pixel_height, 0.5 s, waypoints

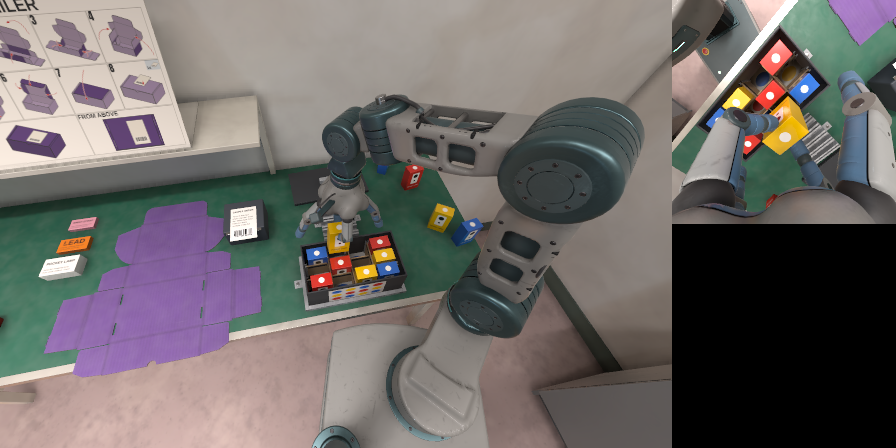R 10 552 362, -5 100 -6, -19 5 98, 27, tips 0 -23 156, 98 0 155, 0 23 157, -98 0 156. Base. Head 7 56. Camera 742, 0 83 56, 100 0 0

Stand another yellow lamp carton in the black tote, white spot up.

R341233153493500505485t500509495i501500500m500485492r500500500 B500500500
